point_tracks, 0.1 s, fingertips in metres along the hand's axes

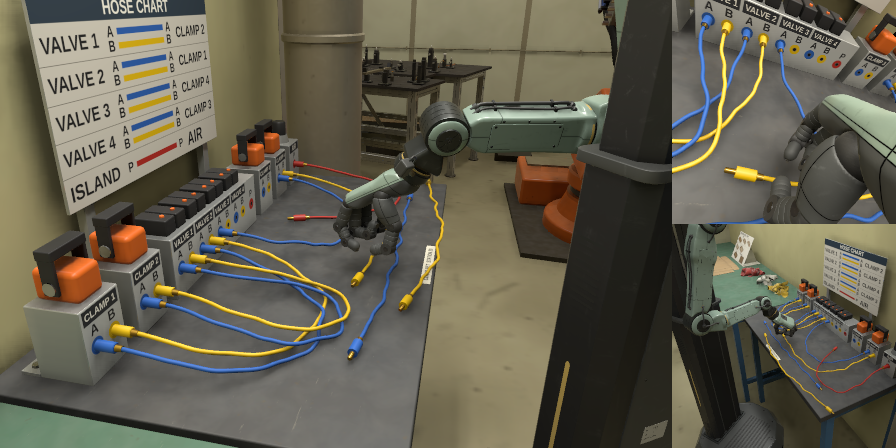R 54 54 957, -4 97 22, -79 -17 59, 11, tips 23 35 128, 24 79 130, 8 52 89, -13 48 80. Base. Camera 462, 0 -92 -39
0: (368.8, 187.0, 0.931)
1: (372.1, 254.6, 0.948)
2: (358.0, 251.1, 0.967)
3 thumb: (0.023, 0.035, 0.128)
4 index: (0.024, 0.079, 0.130)
5 middle: (0.008, 0.052, 0.089)
6 ring: (-0.013, 0.048, 0.080)
base: (0.000, 0.000, 0.000)

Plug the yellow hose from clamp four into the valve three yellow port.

0: (373.0, 189.6, 0.931)
1: (376.3, 257.1, 0.948)
2: (361.6, 253.7, 0.966)
4 index: (0.024, 0.078, 0.130)
5 middle: (0.008, 0.053, 0.089)
